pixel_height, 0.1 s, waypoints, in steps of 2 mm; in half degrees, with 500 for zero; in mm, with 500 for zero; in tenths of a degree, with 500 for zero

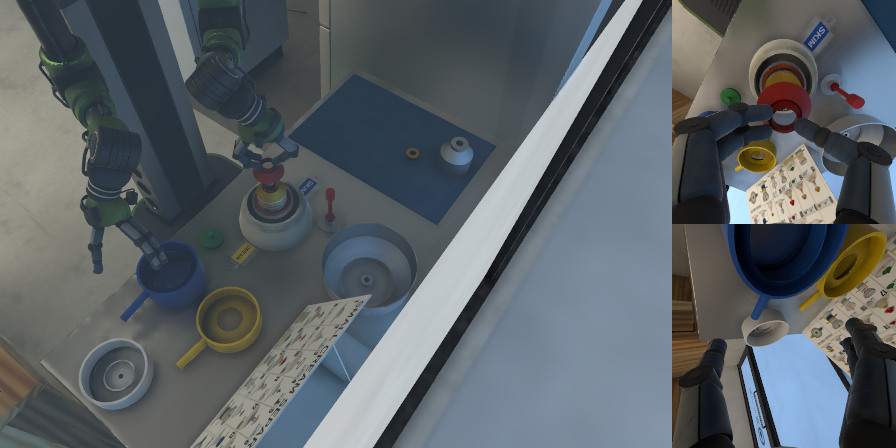R -409 901 472, 23 76 -60, 94 -32 -5, 126, tips 0 -75 146, 12 74 147, -12 74 147. L -140 848 683, 0 100 0, 100 0 -4, 21, tips 0 19 130, 12 -19 131, -12 -19 131. Base. Camera 1844, 1 85 53, 100 -1 0

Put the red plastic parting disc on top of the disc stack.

R127262472t500500500i500500500m500500500 L267173483500500500485t500496498i500504499m500502499 B500500500
